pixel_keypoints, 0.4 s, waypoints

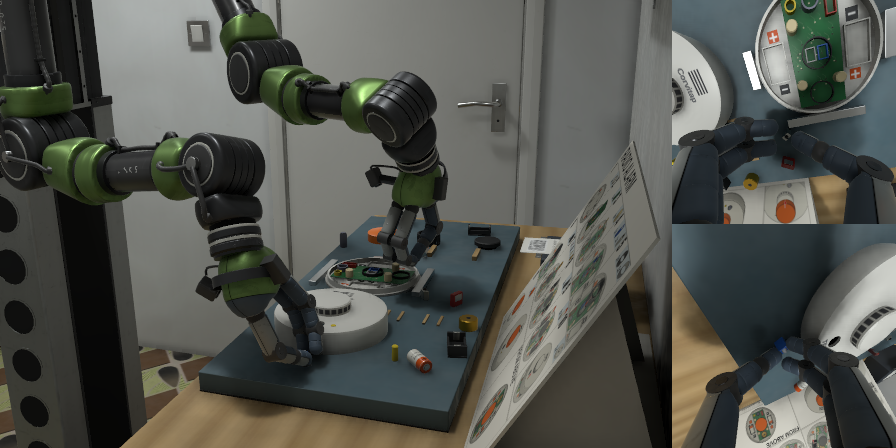R -37 148 855, 50 76 41, 29 -60 75, 1, tips 0 -11 145, 12 11 147, -12 4 145. L 107 56 1047, -9 96 26, 62 -15 77, 13, tips 0 16 130, 12 -14 130, -12 -13 131. Base. Camera 431, -3 -96 -28

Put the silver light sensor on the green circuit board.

R413575501466693503471677499t500505498i500492497m500500500 L605436487597555484588561486t500499499i500500500m500500500 B500500500
